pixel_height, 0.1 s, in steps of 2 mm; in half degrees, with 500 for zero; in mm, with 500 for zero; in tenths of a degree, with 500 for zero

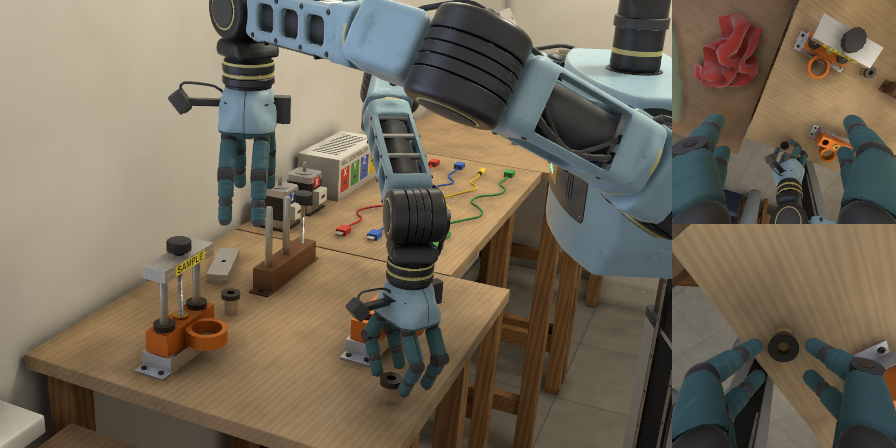R 109 589 1000, 0 100 0, -56 0 83, 40, tips 19 -28 131, 19 29 131, -19 28 131, -19 -28 131. L -92 347 991, 0 100 0, 3 0 100, 112, tips 19 66 131, 19 -66 131, -19 -66 131, -19 66 131. Base. Camera 1477, 1 36 93, 100 -4 0

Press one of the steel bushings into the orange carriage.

R401372444500500500501t500500500i500500499m500500500r500500500 L247194565500500500500 B500500500
